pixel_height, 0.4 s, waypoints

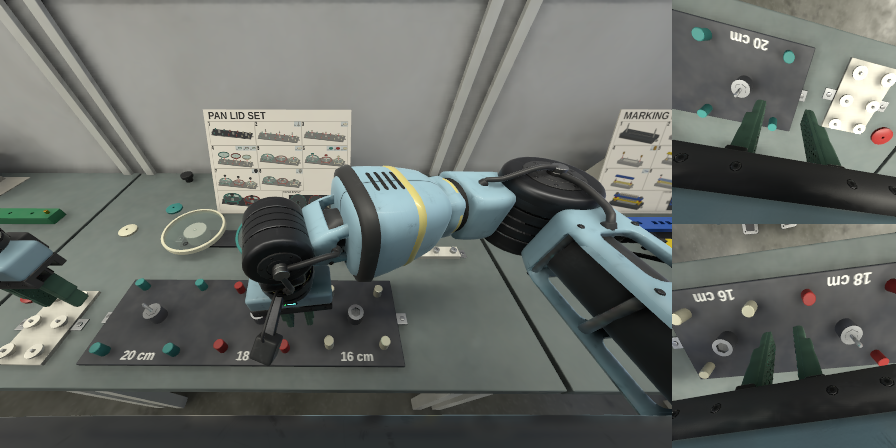R -62 391 153, 0 100 0, -99 0 -11, 22. L -450 348 168, 0 100 0, -100 0 0, 40. Base. Head 0 46. Camera 495, 0 72 70, 100 0 0

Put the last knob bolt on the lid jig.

R358265117500515500500 L060297148 B500500500
